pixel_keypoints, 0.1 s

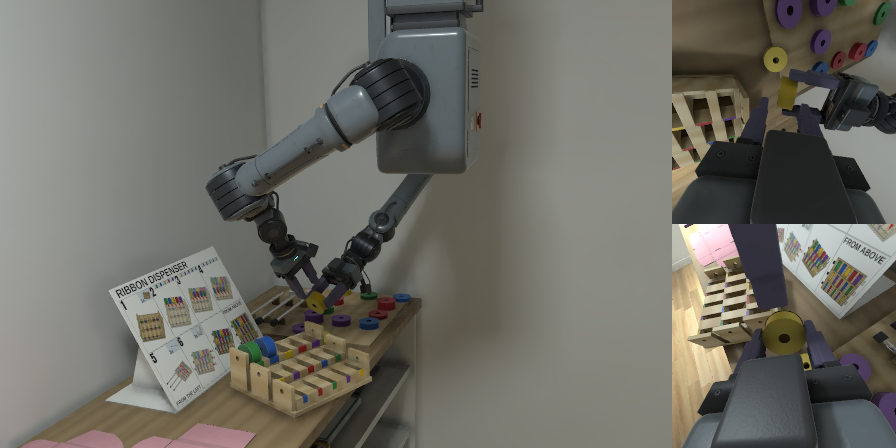R -41 198 1756, -60 65 -47, -69 -12 71, 56. L -73 162 1717, 40 76 51, 60 -64 48, 44. Base. Camera 677, -3 -98 -20

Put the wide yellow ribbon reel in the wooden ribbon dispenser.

R510565500492615502475607498 L451540501479579501463604502 B500500500
